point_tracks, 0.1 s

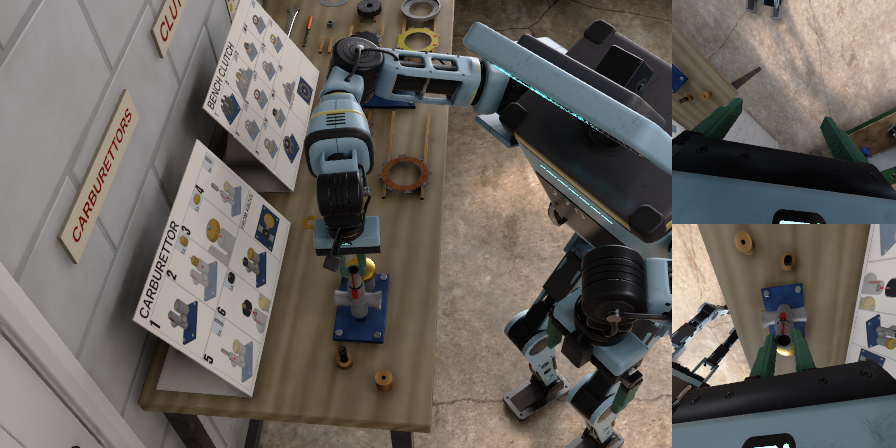R 31 81 1364, 11 62 78, -99 5 10, 23. L 340 200 1020, 11 62 77, 54 62 -57, 110. Base. Camera 1286, -11 -62 -77
0: (345.0, 226.9, 1.271)
1: (363.6, 267.1, 1.362)
2: (340.1, 268.1, 1.366)
10: (599.4, 324.2, 0.927)
11: (621.2, 406.1, 0.983)
12: (551.2, 336.4, 1.057)
base: (0.000, 0.000, 0.000)

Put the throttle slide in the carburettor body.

0: (345.2, 227.6, 1.272)
1: (357.5, 268.0, 1.364)
2: (346.3, 268.5, 1.367)
10: (599.4, 324.1, 0.927)
11: (621.2, 406.0, 0.983)
12: (551.2, 336.3, 1.057)
